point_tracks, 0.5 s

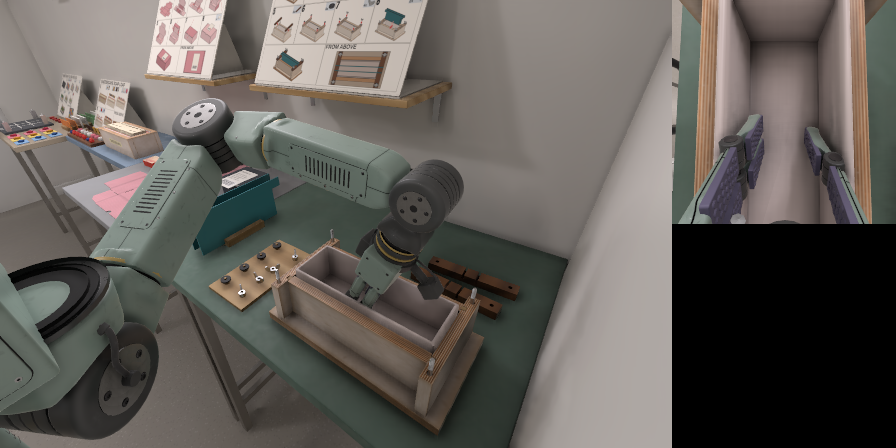R 49 130 546, -23 67 71, 63 -45 63, 41. Base. Camera 478, -5 -84 -54
0: (387.8, 257.3, 0.461)
1: (352.7, 309.3, 0.526)
2: (373.2, 287.9, 0.565)
base: (0.000, 0.000, 0.000)

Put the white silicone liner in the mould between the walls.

0: (387.4, 265.4, 0.469)
1: (352.6, 316.3, 0.534)
2: (373.6, 293.8, 0.574)
